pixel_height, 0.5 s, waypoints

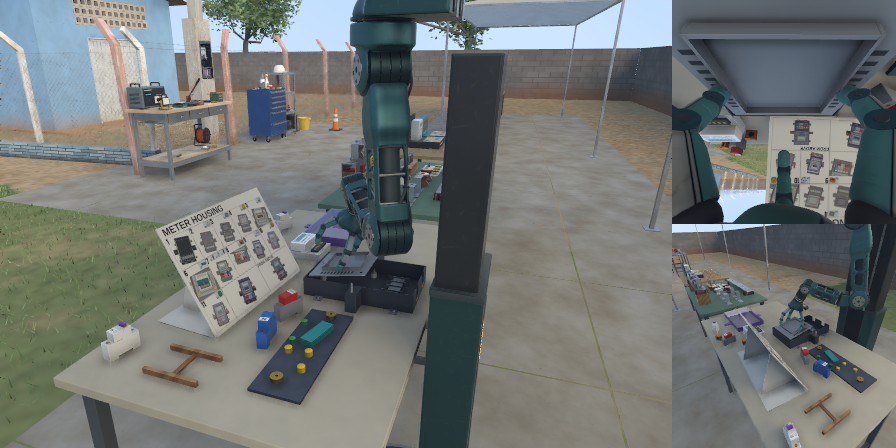R -1 540 1255, -43 89 16, -71 -23 -66, 124, tips 0 -76 152, 64 37 152, -53 31 154. Base. Camera 646, 0 34 94, 100 0 0

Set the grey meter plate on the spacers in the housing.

R336254096500501499475t500517502i481487502m510494500 B500500500
